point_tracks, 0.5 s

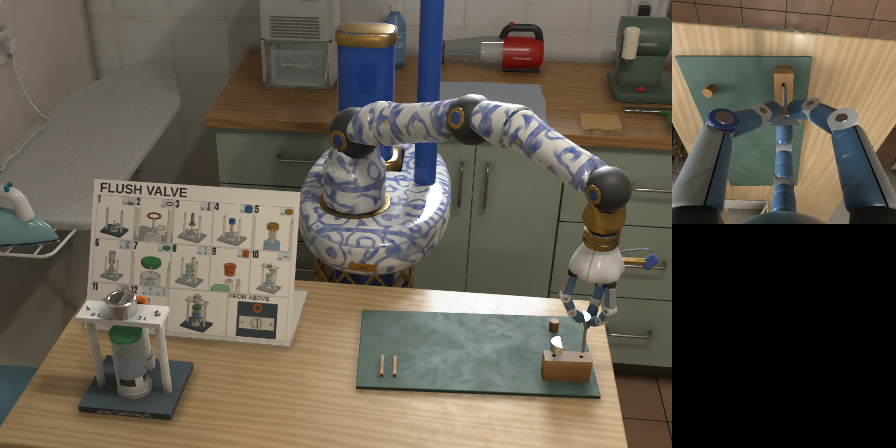R 447 161 1597, 2 87 50, -56 42 -71, 11, tips 0 -12 146, 11 6 145, -13 8 146. Base. Camera 1102, -1 -86 -51
0: (597.0, 256.6, 1.537)
1: (591.5, 310.0, 1.608)
2: (585.2, 318.7, 1.586)
3: (0.000, -0.012, 0.146)
4: (0.011, 0.006, 0.145)
5: (-0.013, 0.008, 0.146)
base: (0.000, 0.000, 0.000)

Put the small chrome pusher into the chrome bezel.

0: (548.6, 233.5, 1.505)
1: (543.9, 290.6, 1.572)
2: (539.2, 296.1, 1.557)
3: (0.000, -0.002, 0.141)
4: (-0.003, 0.001, 0.137)
5: (0.002, -0.001, 0.137)
